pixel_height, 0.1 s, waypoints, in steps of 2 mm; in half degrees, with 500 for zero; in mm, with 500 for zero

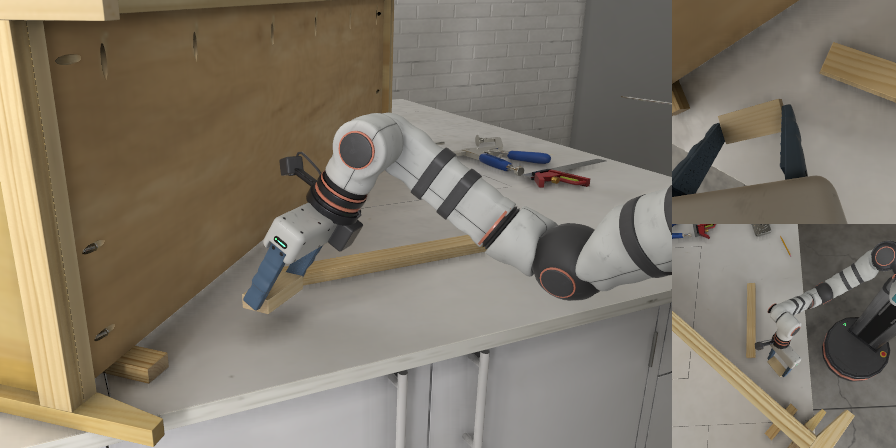R -57 354 806, -45 87 21, 47 3 88, 82. Camera 1330, 0 33 94, 100 0 0

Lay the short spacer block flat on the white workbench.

R307270489501501501490
